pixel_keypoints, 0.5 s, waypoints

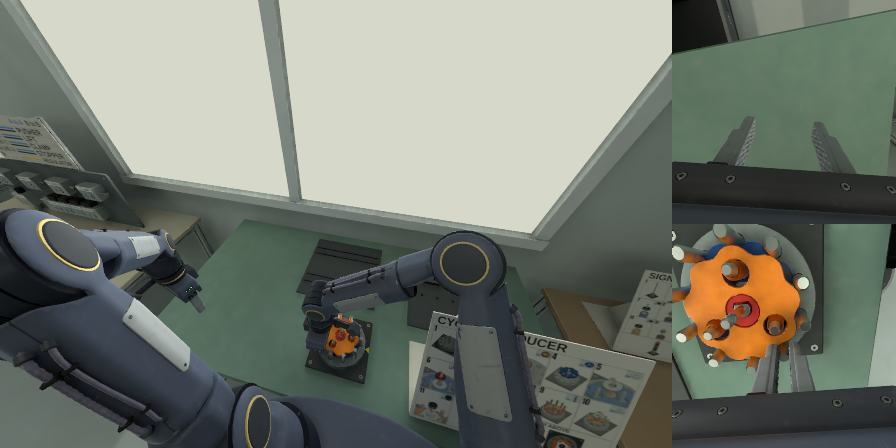R -40 342 654, -1 76 65, -26 63 -73, 11. L -405 220 633, 0 76 65, -87 -32 37, 60. Base. Camera 761, 0 -76 -65

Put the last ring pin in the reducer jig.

R484644502488662510483685493 L337576501348604501366624500 B500500500
